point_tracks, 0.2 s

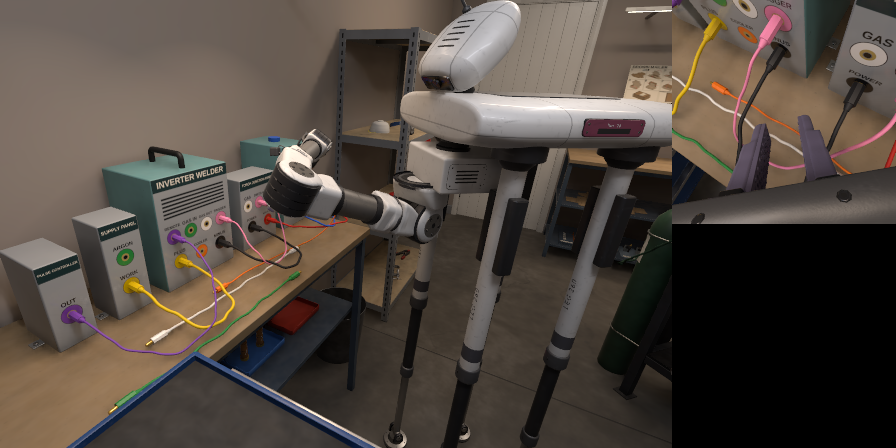R -188 -55 1057, -61 77 19, -20 -38 90, 27. Base. Camera 558, 3 -92 -39
0: (295.3, 171.8, 1.034)
1: (271.5, 206.9, 1.036)
2: (270.9, 201.5, 1.078)
base: (0.000, 0.000, 0.000)

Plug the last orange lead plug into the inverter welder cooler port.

0: (284.0, 178.7, 1.004)
1: (260.9, 216.1, 0.998)
2: (258.6, 210.3, 1.039)
